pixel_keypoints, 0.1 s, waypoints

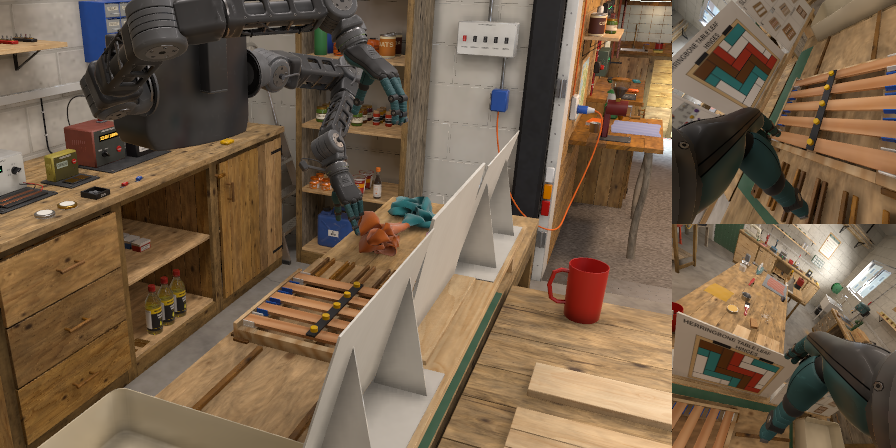R 86 -224 1374, -2 93 35, 77 24 -59, 96, tips 15 -12 123, 21 106 124, 4 106 125, -13 107 122. L 32 1 1850, 11 91 41, -43 -33 84, 72, tips 15 12 123, 15 -106 124, 6 -44 75, -10 -40 66. Base. Camera 866, 2 -93 -35

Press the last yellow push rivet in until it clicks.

done
